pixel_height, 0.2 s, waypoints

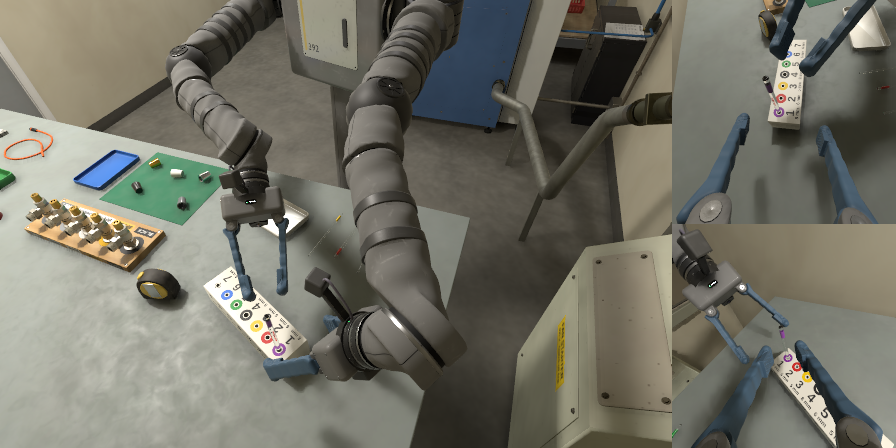R -145 490 339, 15 50 -85, -98 0 -18, 35. L -84 541 266, -57 75 34, 69 21 69, 105. Camera 642, -5 72 70, 100 7 0

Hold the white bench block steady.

R265293147 L298347083
